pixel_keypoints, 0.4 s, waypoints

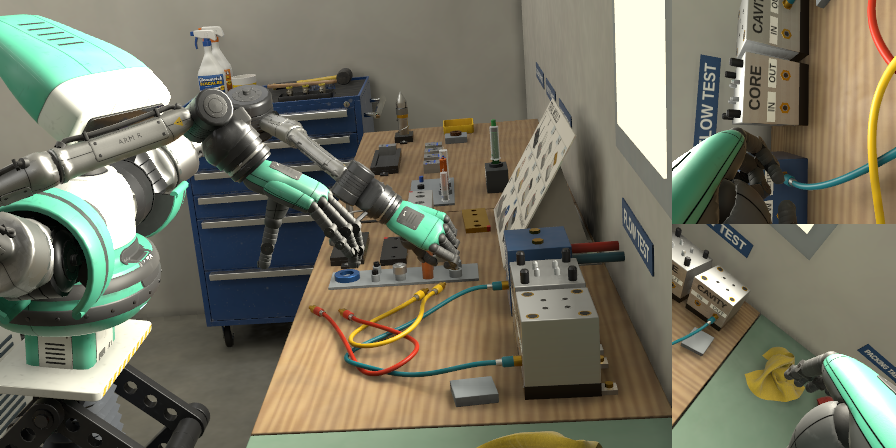R -34 42 1273, 10 95 28, 99 -7 -13, 96, tips 15 -12 123, 21 106 124, 4 106 125, -13 107 122, -28 104 102. L 192 75 1769, 52 61 60, -67 -14 73, 8, tips 18 -31 106, 18 -64 108, 6 -44 74, -10 -40 66, -21 -39 60. Base. Camera 1537, -10 -95 -28

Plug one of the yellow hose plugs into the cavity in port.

R462412500428552500517543500 L574513561587567564603569566t500500500i499500500m500500500r500500500l500500500 B500500500
